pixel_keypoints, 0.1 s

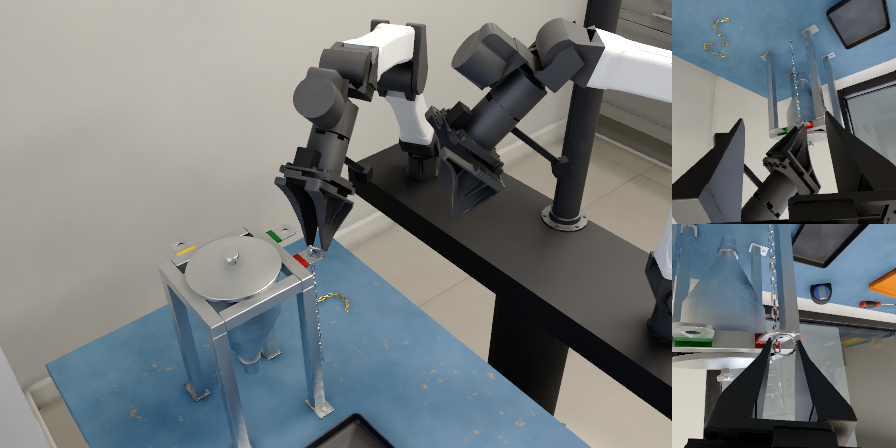R -25 25 1017, -26 96 -9, 83 18 -52, 23. L 169 -39 1013, -61 67 43, 9 60 -80, 75. Camera 930, -5 -79 -61

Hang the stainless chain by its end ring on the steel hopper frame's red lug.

R504406500471520499493528501 L676368500624487500609431500
